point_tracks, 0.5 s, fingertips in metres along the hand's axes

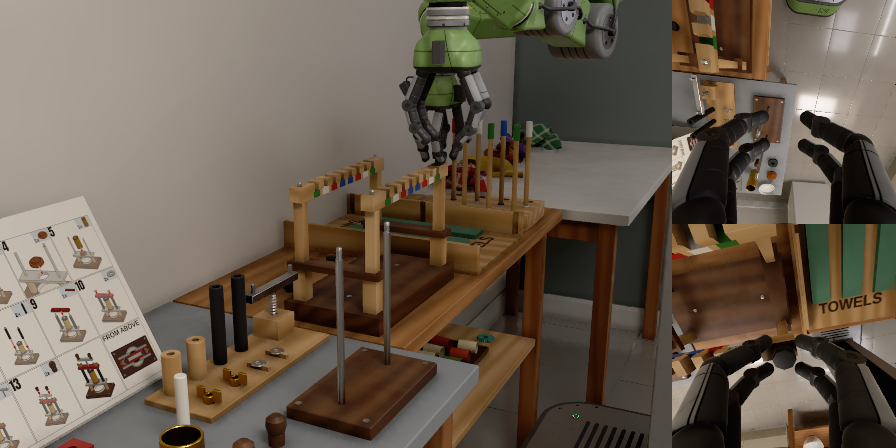R 201 -137 1559, 3 96 28, 62 -23 75, 24, tips 19 -20 147, 18 20 146, -18 20 147, -18 -20 147. L 159 -130 1162, 2 97 26, 91 9 -41, 34, tips 18 25 146, 18 -25 146, -18 -25 146, -18 25 146. Base. Camera 1301, -2 -96 -26
0: (439.1, 90.4, 1.526)
1: (432.4, 154.5, 1.542)
2: (444.4, 150.7, 1.575)
3 thumb: (0.019, -0.020, 0.147)
4 index: (0.018, 0.020, 0.146)
5 middle: (-0.018, 0.020, 0.147)
6 ring: (-0.018, -0.020, 0.147)
10: (446.2, 48.6, 1.131)
11: (463.1, 134.1, 1.151)
12: (427.3, 132.5, 1.173)
13 thumb: (0.018, 0.025, 0.146)
14 index: (0.018, -0.025, 0.146)
15 middle: (-0.018, -0.025, 0.146)
16 ring: (-0.018, 0.025, 0.146)
base: (0.000, 0.000, 0.000)

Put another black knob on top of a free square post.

0: (439.4, 90.4, 1.526)
1: (443.3, 154.3, 1.542)
2: (433.4, 150.9, 1.576)
3 thumb: (0.019, -0.018, 0.147)
4 index: (0.018, 0.019, 0.146)
5 middle: (-0.018, 0.018, 0.147)
6 ring: (-0.018, -0.018, 0.147)
10: (446.3, 48.7, 1.131)
11: (463.2, 134.2, 1.151)
12: (427.4, 132.6, 1.173)
14 index: (0.018, -0.025, 0.147)
